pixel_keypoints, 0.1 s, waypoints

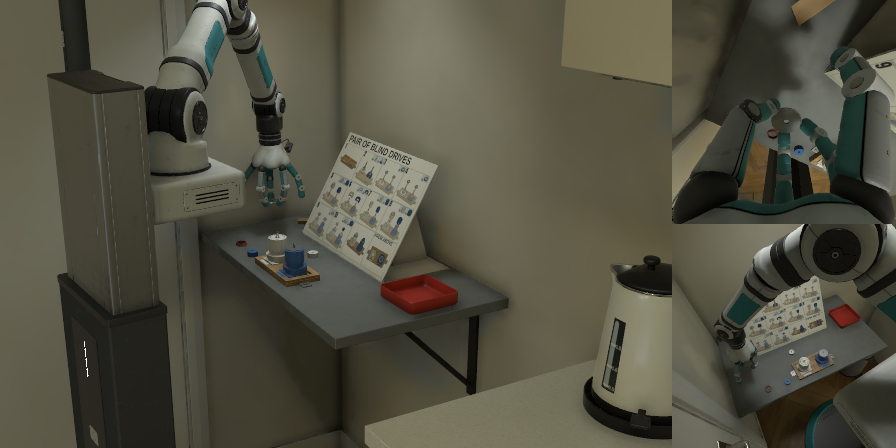R -172 -71 2448, 1 95 31, 16 31 -94, 38, tips 0 -21 151, 82 -26 147, 17 24 150, -17 24 150, -82 -26 147. Base. Camera 792, -1 -95 -31

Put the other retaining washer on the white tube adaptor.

R430393481428456478434462484t500503499i500500500m498497499r502498499l502500500 B500500500
